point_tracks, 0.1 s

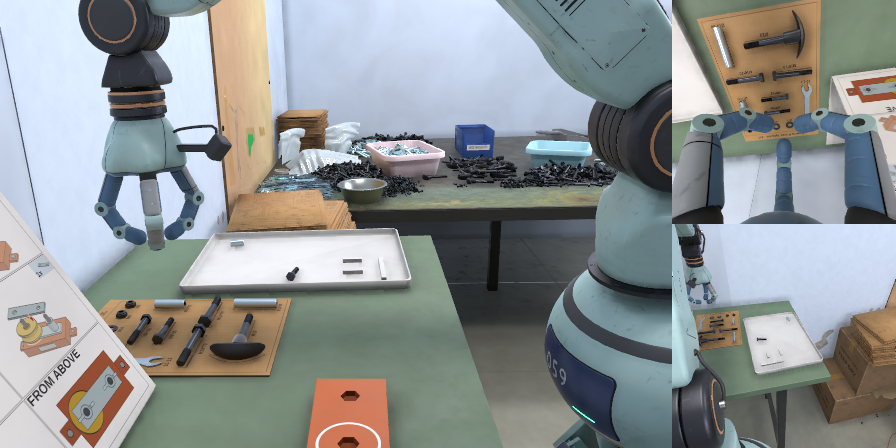R -213 24 669, 3 95 30, -65 25 -72, 25, tips 0 -21 132, 17 10 132, -18 10 132. Base. Camera 351, -3 -95 -30
0: (142.1, 142.1, 0.634)
1: (172.0, 237.8, 0.686)
2: (138.6, 248.1, 0.653)
3: (0.000, -0.021, 0.132)
4: (0.017, 0.010, 0.132)
5: (-0.018, 0.010, 0.132)
base: (0.000, 0.000, 0.000)

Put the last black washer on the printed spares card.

done
